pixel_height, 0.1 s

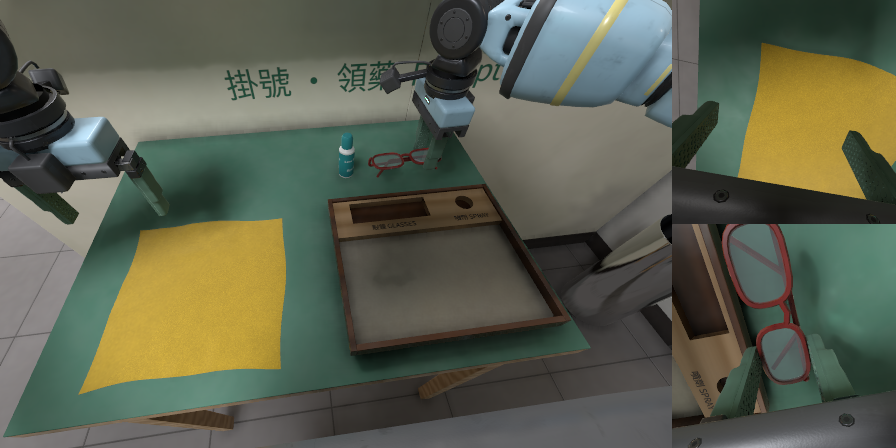R 163 338 419, 0 100 1, -17 -1 98, 41. L -299 294 249, 0 100 0, 99 0 12, 110. Base. Head -7 53. Camera 412, 0 80 61, 100 0 0

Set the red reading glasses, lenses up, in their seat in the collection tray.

R418169075499502500497 L113208117500500500500 B500500500 E500500
